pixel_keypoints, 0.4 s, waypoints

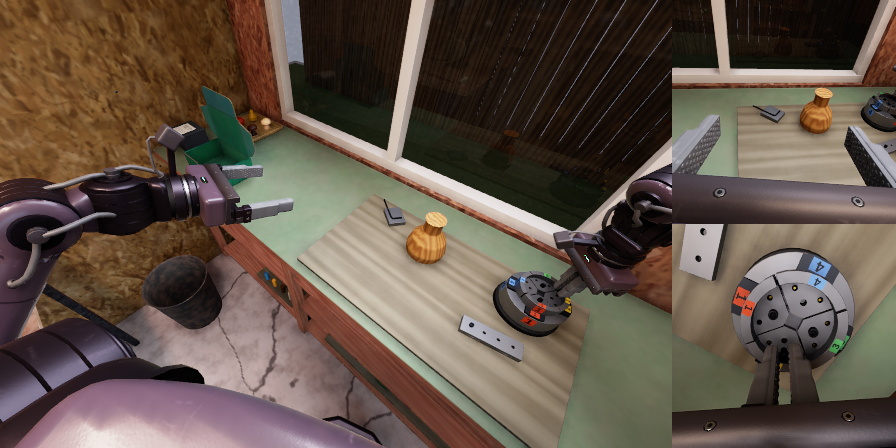R 486 138 556, 0 68 73, 10 -73 68, 8. L -117 -66 462, 78 -19 60, 58 58 -58, 110. Base. Camera 633, 0 -68 -74

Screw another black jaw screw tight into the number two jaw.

R766548509727603513722591502 L359456500450473500419419500 B500501500
